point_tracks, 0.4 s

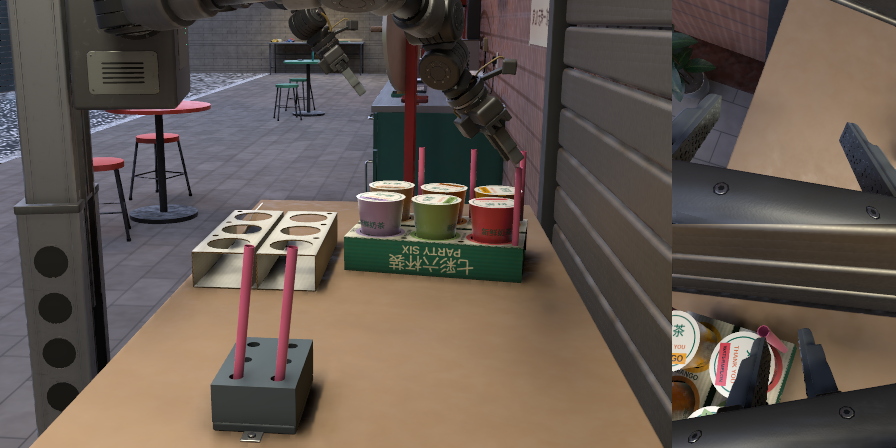R 308 -122 1438, 61 71 34, 25 23 -94, 26. L 59 -342 2059, 62 76 20, 2 24 -97, 104. Base. Camera 469, 0 -97 -24
0: (472.2, 101.3, 1.397)
1: (504.5, 151.5, 1.459)
2: (516.1, 155.4, 1.417)
10: (328.8, 48.9, 2.034)
11: (359.5, 89.3, 1.999)
12: (357.1, 85.3, 2.119)
base: (0.000, 0.000, 0.000)

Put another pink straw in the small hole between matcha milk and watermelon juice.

0: (437.1, 101.5, 1.305)
1: (473.5, 156.4, 1.364)
2: (483.3, 161.1, 1.320)
10: (328.7, 48.6, 2.033)
11: (359.4, 89.1, 1.998)
12: (357.0, 85.0, 2.118)
